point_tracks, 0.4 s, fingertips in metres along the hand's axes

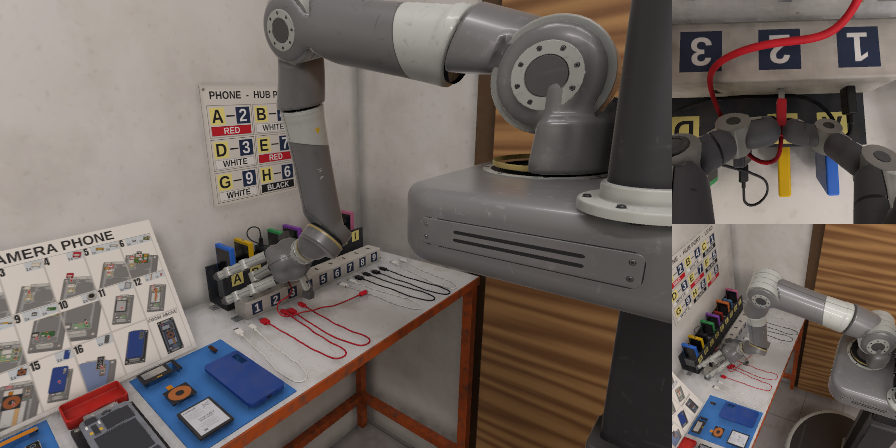R -179 136 1058, -57 41 71, -73 15 -67, 1, tips 0 -15 158, 30 126 155, 0 9 160, -30 126 156. Base. Camera 1267, -4 -96 -27
0: (288.2, 260.0, 0.973)
1: (268.4, 275.2, 1.065)
2: (261.6, 277.1, 1.051)
3 thumb: (0.000, -0.015, 0.158)
4 index: (0.030, 0.126, 0.155)
5 middle: (0.000, 0.009, 0.160)
6 ring: (-0.030, 0.126, 0.156)
base: (0.000, 0.000, 0.000)

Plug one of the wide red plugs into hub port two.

0: (287.7, 258.9, 0.974)
1: (268.0, 274.4, 1.066)
2: (261.4, 276.2, 1.052)
3 thumb: (0.000, -0.002, 0.150)
5 middle: (0.000, -0.012, 0.146)
